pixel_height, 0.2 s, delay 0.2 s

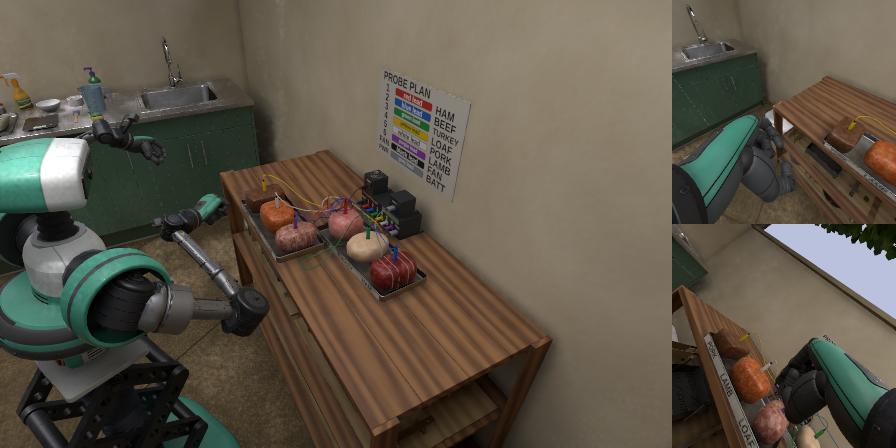R -366 720 1089, 47 72 52, 17 -65 74, 0, tips 21 44 80, 17 48 125, 6 43 75, -10 40 66, -22 39 59. L -611 632 1295, 58 81 -1, 4 -4 -100, 12, tips 17 -28 107, 17 -66 107, 7 -44 74, -10 -40 66, -21 -39 59. Base. Camera 905, 0 57 82, 100 0 0

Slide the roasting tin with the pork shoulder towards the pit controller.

R223211192500500500500t500500500i500500500m500500501r500500500l500500501 L165160273500500500501t500501500i500500500m500500500r500500500l500500500
